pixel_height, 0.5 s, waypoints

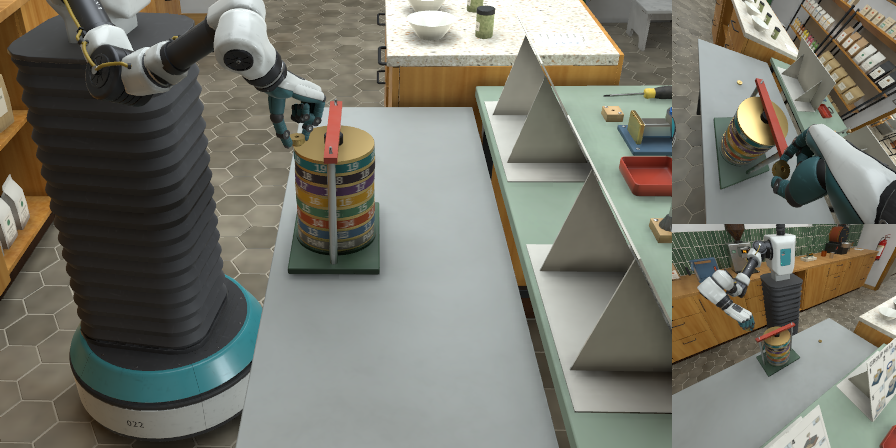R -81 579 1188, 0 100 0, 74 0 67, 11, tips 15 30 124, 15 66 125, 7 45 62, -10 43 56, -22 42 51. Base. Camera 878, -1 54 84, 100 2 0

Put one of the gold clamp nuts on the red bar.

R329130296500464501489t502520493i503481494r500500500l500500500 B500500500
